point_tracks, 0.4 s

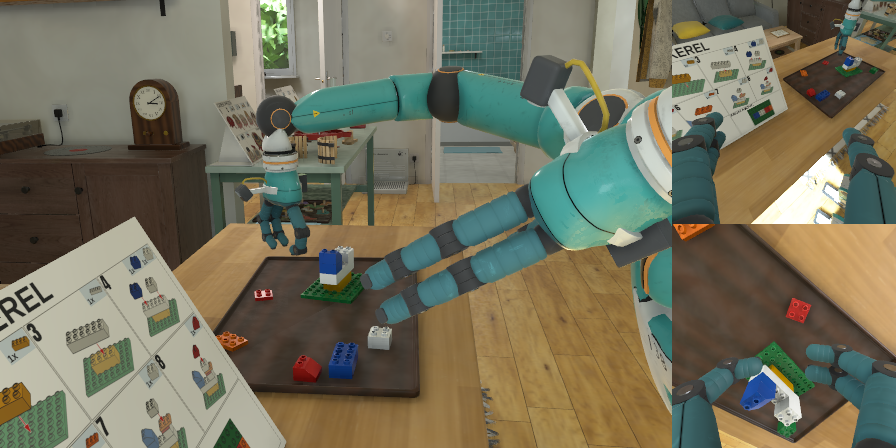R -87 48 1070, 4 96 27, -54 -20 82, 42, tips 0 -30 129, 12 29 131, -12 28 130. L 89 27 420, -54 41 74, 74 -18 64, 126, tips 0 75 145, 12 -74 147, -12 -74 147. Base. Camera 423, -3 -96 -27
0: (281.2, 183.5, 1.038)
1: (294.1, 254.4, 1.045)
2: (277.5, 245.9, 1.096)
3: (0.000, -0.030, 0.129)
4: (0.012, 0.029, 0.131)
5: (-0.012, 0.028, 0.130)
10: (614.8, 183.3, 0.332)
11: (520.2, 241.3, 0.467)
12: (391.0, 289.2, 0.373)
13: (0.000, 0.075, 0.145)
14: (0.012, -0.074, 0.147)
15: (-0.012, -0.074, 0.147)
base: (0.000, 0.000, 0.000)

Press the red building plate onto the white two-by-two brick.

0: (261.1, 196.9, 1.042)
1: (268.6, 268.3, 1.046)
2: (262.9, 257.3, 1.104)
5: (-0.012, 0.029, 0.130)
10: (614.6, 183.5, 0.332)
11: (520.1, 241.3, 0.467)
12: (390.8, 289.4, 0.373)
